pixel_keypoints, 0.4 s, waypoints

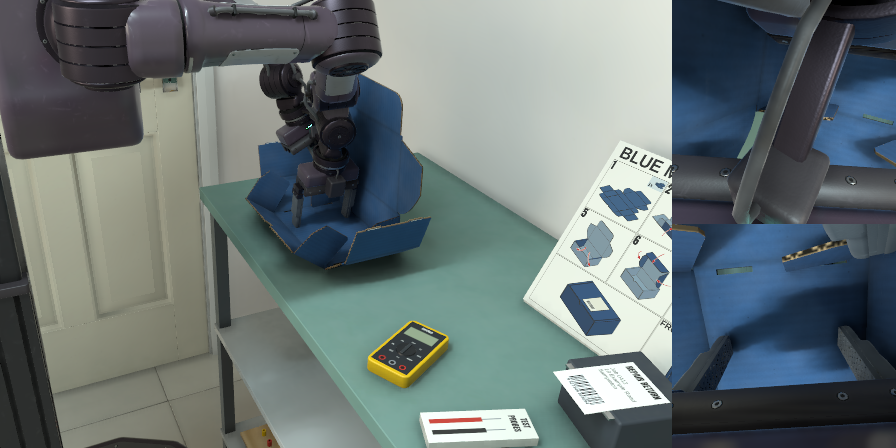R -29 -17 1332, -13 78 62, 89 -18 42, 100. L -20 -117 1373, 41 77 50, -79 57 -23, 0. Base. Camera 1470, 4 -89 -46

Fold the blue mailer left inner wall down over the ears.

R493385485467467491503457479 L465345502484422501493413502 B500500500
